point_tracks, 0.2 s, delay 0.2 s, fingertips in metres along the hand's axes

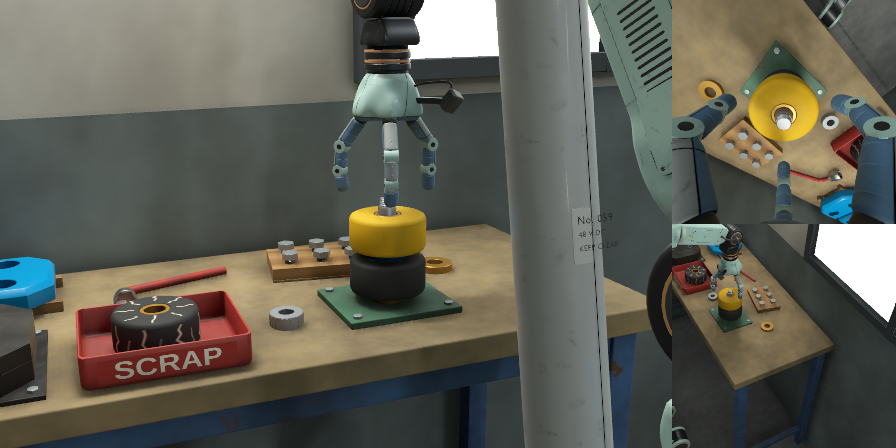R 68 -51 1014, 1 97 25, -86 14 -49, 117, tips 0 -67 147, 57 33 146, -58 33 147. Base. Camera 377, -2 -97 -25
0: (386.4, 93.8, 0.984)
1: (427.2, 179.0, 1.047)
2: (342.2, 190.6, 0.980)
3 thumb: (0.000, -0.067, 0.147)
4 index: (0.057, 0.033, 0.146)
5 middle: (-0.058, 0.033, 0.147)
base: (0.000, 0.000, 0.000)

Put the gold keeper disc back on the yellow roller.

0: (415.6, 76.4, 1.003)
1: (438.8, 155.0, 1.086)
2: (368.2, 165.8, 1.029)
3 thumb: (0.000, -0.057, 0.146)
4 index: (0.049, 0.028, 0.146)
5 middle: (-0.050, 0.029, 0.146)
